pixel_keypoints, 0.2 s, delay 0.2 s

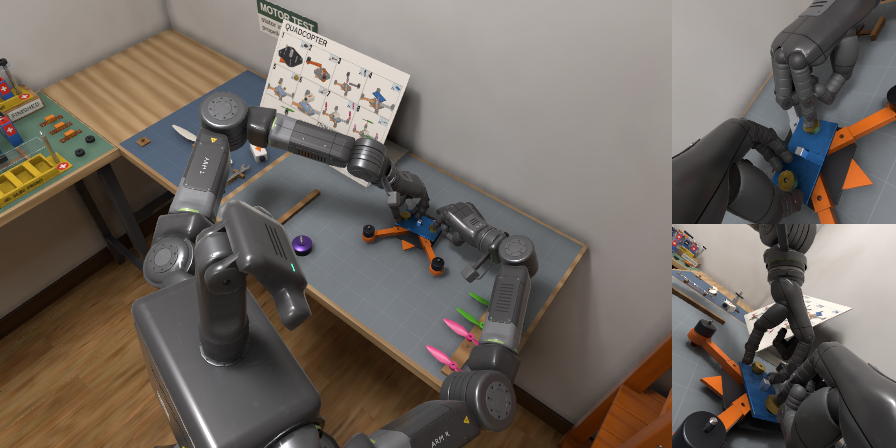R 235 8 1166, -34 14 93, -46 -89 -4, 0, tips 21 44 80, 17 51 125, 6 43 74, -10 40 66, -22 39 60. L 169 -22 1197, 1 66 75, -95 25 -21, 30, tips 17 -26 124, 24 -72 125, 6 -71 125, -9 -40 62, -21 -38 56. Base. Camera 935, 0 -65 -76

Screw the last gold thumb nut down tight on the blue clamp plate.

R627497511600515510597504510t500500500i500499500m500500500r500500500l500499500 L574431502561488503577481501t498494499i500504500m501503499r499499504l500499503 B500500500
